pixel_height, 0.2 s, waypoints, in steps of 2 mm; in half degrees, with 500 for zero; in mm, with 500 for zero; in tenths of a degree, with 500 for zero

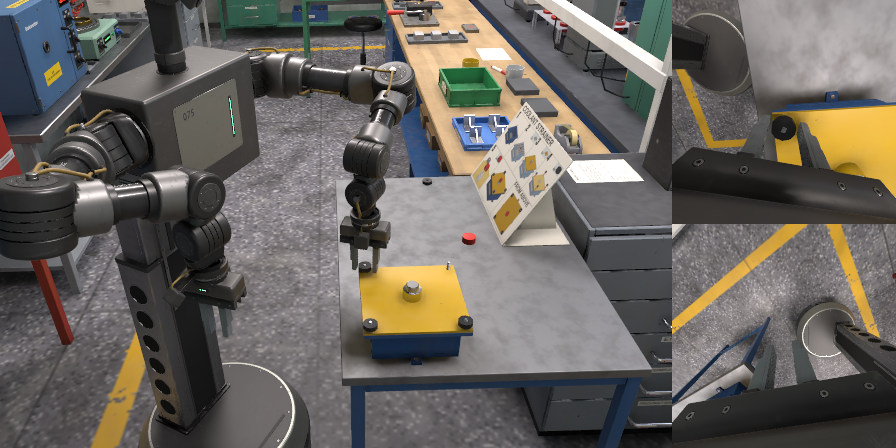R -235 742 814, 0 100 0, -95 0 33, 23. L 49 851 1141, 0 100 0, 96 0 -28, 39. Base. Camera 1814, -1 54 84, 100 3 0

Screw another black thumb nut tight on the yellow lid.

R218326536 L364265482500441500496 B500500500
